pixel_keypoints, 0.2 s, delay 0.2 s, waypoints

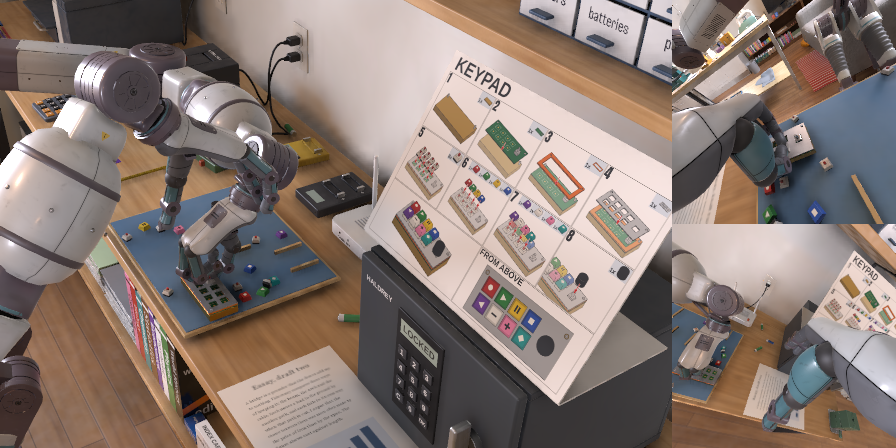R -174 -24 1214, -1 82 57, 92 -22 34, 119, tips 21 -14 152, 30 130 154, 6 130 155. L -230 103 1539, -3 82 57, 79 -33 51, 0, tips 24 -48 133, 28 -67 135, 9 -56 78. Camera 1018, 1 -82 -57

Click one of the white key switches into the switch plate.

R374366500334491500426460500 L370500499379577499369583499t500501500i500499500m500500501
